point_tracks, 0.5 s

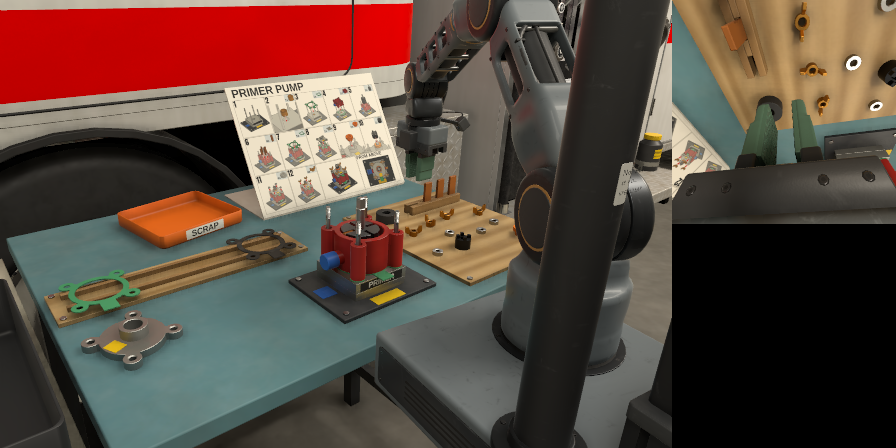R 173 -108 1164, -1 92 39, 60 32 -73, 19. Base. Camera 466, 1 -92 -39
0: (422.2, 114.1, 1.117)
1: (411.5, 169.0, 1.178)
2: (424.6, 173.7, 1.150)
base: (0.000, 0.000, 0.000)

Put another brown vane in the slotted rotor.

0: (435.1, 117.6, 1.190)
1: (424.4, 169.1, 1.252)
2: (437.0, 173.5, 1.224)
